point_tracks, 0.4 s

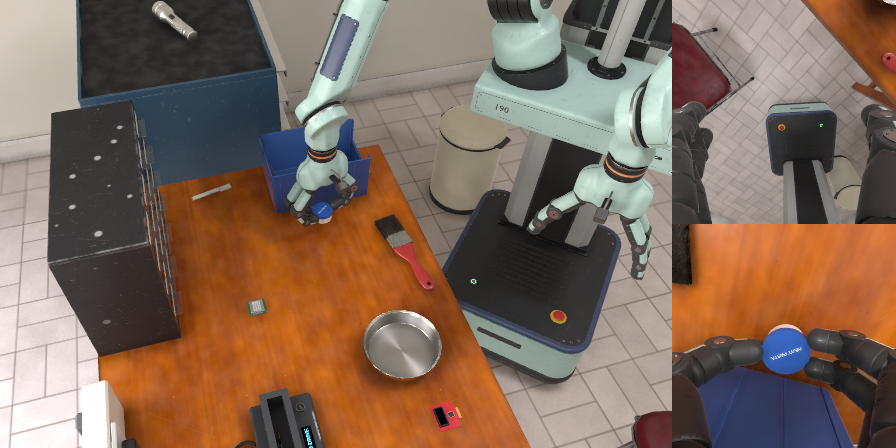R -29 -26 1403, -1 67 74, -87 37 -34, 39, tips 0 -31 158, 15 30 159, -15 31 160. L 439 35 1079, 0 66 75, -88 -36 32, 152, tips 0 92 177, 15 -91 178, -15 -91 178. Camera 1084, 0 -66 -75
0: (321.6, 172.9, 1.314)
1: (333.4, 206.8, 1.413)
2: (310.8, 216.1, 1.393)
3: (0.000, -0.031, 0.158)
4: (0.015, 0.030, 0.159)
5: (-0.015, 0.031, 0.160)
10: (609.4, 195.0, 0.989)
11: (538.0, 224.9, 1.107)
12: (637.3, 261.8, 1.052)
13: (0.000, 0.092, 0.177)
14: (0.015, -0.091, 0.178)
15: (-0.015, -0.091, 0.178)

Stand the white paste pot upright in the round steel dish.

0: (338.8, 184.7, 1.235)
1: (347.5, 221.5, 1.331)
2: (328.8, 227.6, 1.319)
3: (0.000, -0.028, 0.157)
4: (0.015, 0.027, 0.159)
5: (-0.015, 0.029, 0.159)
10: (609.7, 195.2, 0.989)
11: (538.2, 225.1, 1.107)
12: (637.5, 262.0, 1.052)
